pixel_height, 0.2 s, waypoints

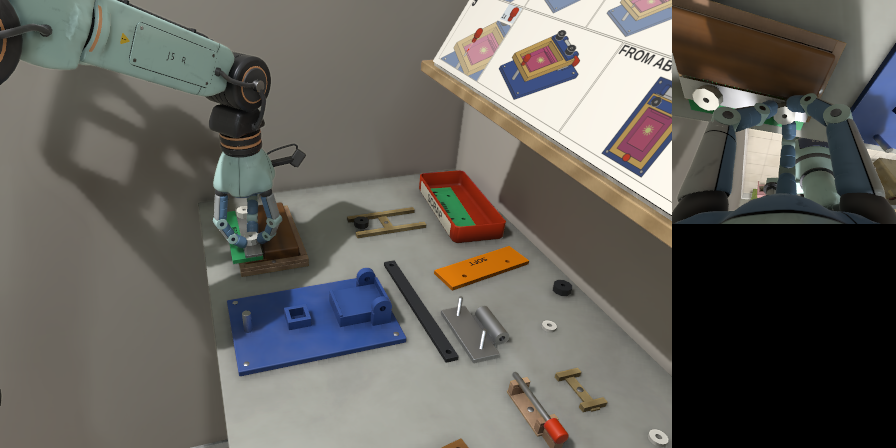R -137 476 727, 0 100 0, -1 0 -100, 18, tips 0 -16 146, 17 2 145, -11 14 146. Base. Camera 523, 0 53 85, 100 0 0

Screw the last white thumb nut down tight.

R250233048500525500486t501519490i468500483m516471483 B500500500
